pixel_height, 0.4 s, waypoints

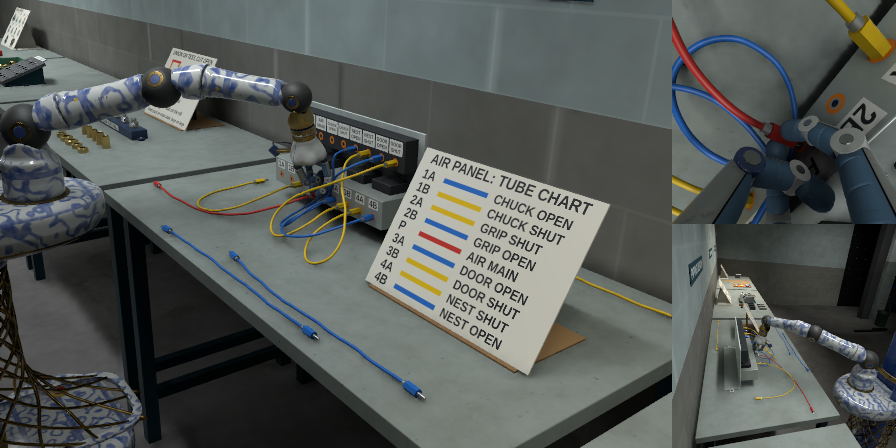R -39 531 1616, 19 97 16, 74 -25 62, 17, tips 0 28 101, 11 -1 143, -10 -3 143. Base. Camera 609, 1 36 93, 100 -2 0

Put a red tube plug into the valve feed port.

R314191078518508475499t500500500i478501489m519501490 B500500501
